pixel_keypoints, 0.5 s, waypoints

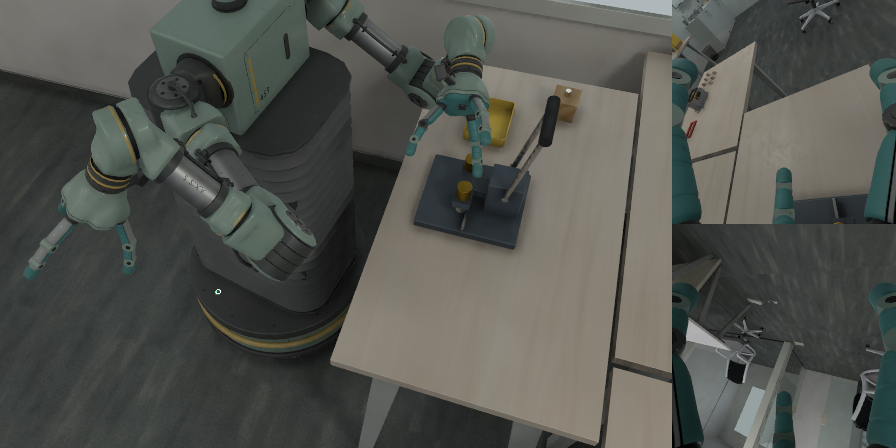R -393 35 975, -50 65 57, 42 76 -49, 142, tips 0 -82 147, 71 41 147, -71 41 147. L 215 -125 1140, -15 95 -28, -98 -11 16, 142, tips 0 82 147, 71 -41 147, -71 -41 147. Base. Camera 1163, -5 -57 -82

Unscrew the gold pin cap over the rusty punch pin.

R336413478237388380291541486 L626303500574387500666399500 B500500500
